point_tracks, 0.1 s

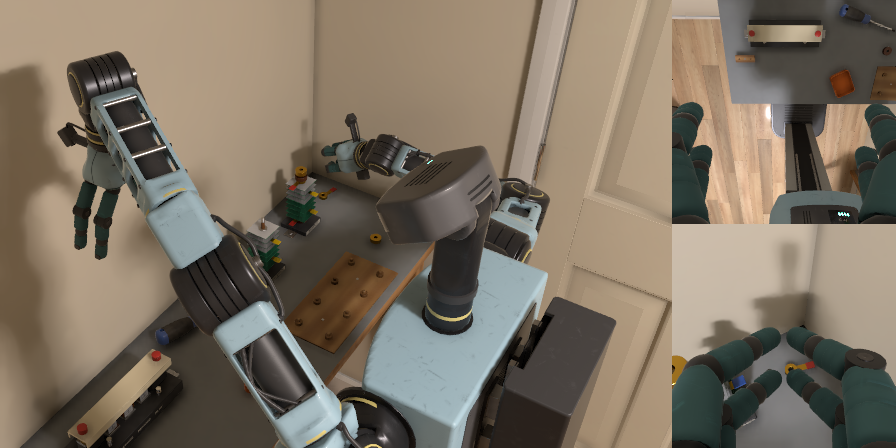R -3 -155 1960, -47 -7 88, 85 -31 43, 3, tips 19 -10 131, 19 10 131, -19 10 131, -19 -10 131. L -299 -7 1222, -3 77 64, 51 -54 67, 112, tips 19 66 131, 19 -66 131, -19 -66 131, -19 66 131. Base. Camera 1302, 3 -77 -64
0: (360.2, 154.4, 1.855)
1: (329.3, 155.9, 1.955)
2: (338.1, 153.0, 1.965)
3: (0.019, -0.010, 0.131)
4: (0.019, 0.010, 0.131)
5: (-0.019, 0.010, 0.131)
6: (-0.019, -0.010, 0.131)
10: (111.3, 147.9, 1.145)
11: (153.1, 194.0, 1.266)
12: (89.6, 243.9, 1.178)
13: (0.019, 0.066, 0.131)
14: (0.019, -0.066, 0.131)
15: (-0.019, -0.066, 0.131)
16: (-0.019, 0.066, 0.131)
base: (0.000, 0.000, 0.000)

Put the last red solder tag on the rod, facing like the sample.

0: (353.0, 166.8, 1.907)
1: (324.9, 165.4, 2.009)
2: (333.7, 162.8, 2.018)
5: (-0.019, 0.009, 0.131)
6: (-0.019, -0.009, 0.130)
10: (110.6, 148.0, 1.146)
11: (152.5, 194.0, 1.267)
12: (89.1, 243.9, 1.178)
